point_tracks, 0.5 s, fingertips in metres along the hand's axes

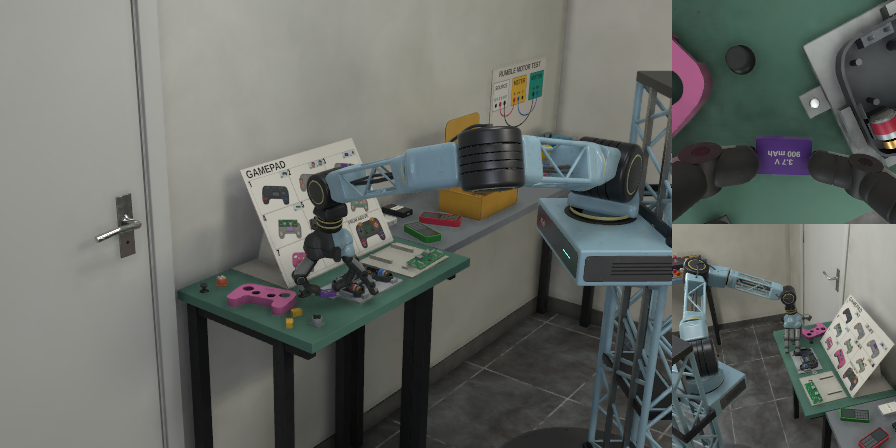R -22 160 2062, -4 87 49, 94 -14 32, 33, tips 0 -30 158, 30 108 169, 0 27 160, -30 109 169. Camera 1683, 1 -94 -34
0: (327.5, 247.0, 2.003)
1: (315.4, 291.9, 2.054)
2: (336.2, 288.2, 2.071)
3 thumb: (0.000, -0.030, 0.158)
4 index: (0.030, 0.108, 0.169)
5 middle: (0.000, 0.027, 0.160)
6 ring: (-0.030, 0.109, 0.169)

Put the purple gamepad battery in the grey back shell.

0: (339.1, 236.7, 2.013)
1: (328.0, 283.4, 2.053)
2: (337.9, 278.0, 2.081)
3 thumb: (0.000, -0.028, 0.157)
5 middle: (0.000, 0.025, 0.159)
6 ring: (-0.030, 0.108, 0.169)
